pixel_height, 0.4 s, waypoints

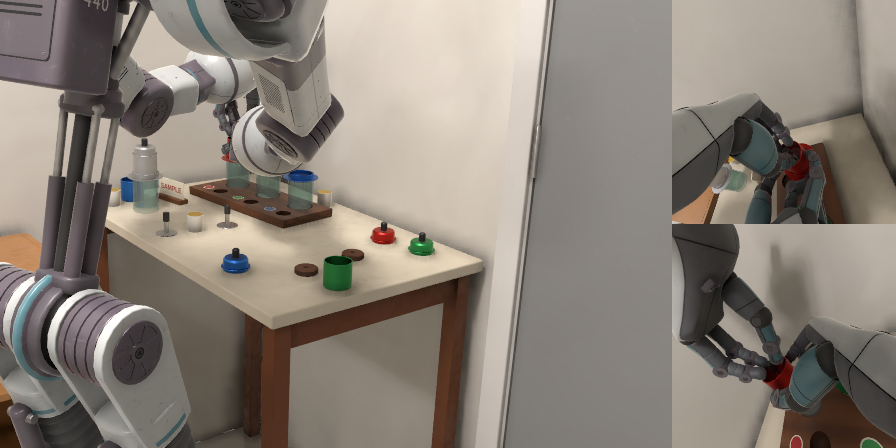R -215 465 2064, -58 37 72, 78 1 62, 30, tips 21 22 153, 23 88 155, 9 56 79. L -220 418 2066, -1 100 1, 86 1 -52, 11, tips 22 -42 153, 34 -74 154, 9 -74 154. Base. Camera 581, 1 30 95, 100 -4 0

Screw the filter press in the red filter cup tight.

R240148113500500500485t499513498i502487497m500500500 L238130157500500500493t500499500i500501500m500506500 B500500500
